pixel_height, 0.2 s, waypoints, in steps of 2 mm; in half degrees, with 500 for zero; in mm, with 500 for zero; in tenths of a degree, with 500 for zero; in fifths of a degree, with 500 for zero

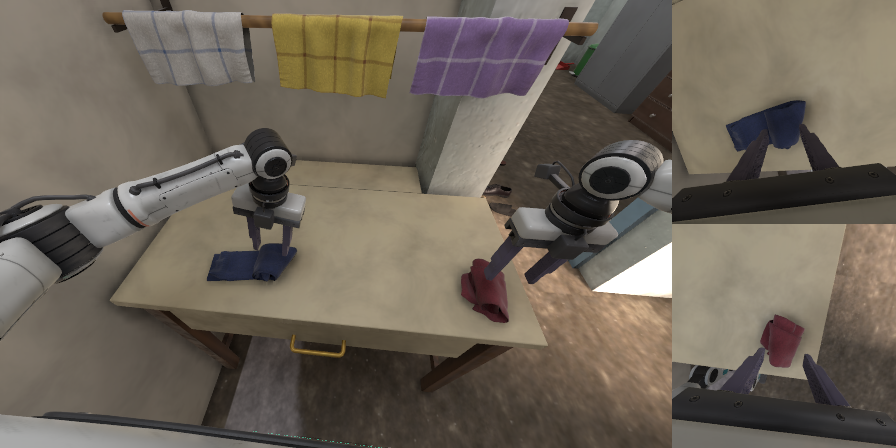R 356 453 262, -1 100 0, 99 1 -10, 71. L -152 480 352, -18 98 3, 97 18 -14, 57. Base. Head 6 49. Camera 1341, 0 75 66, 100 0 0

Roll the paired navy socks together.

R510273444 L276251420500504500507 B500500500
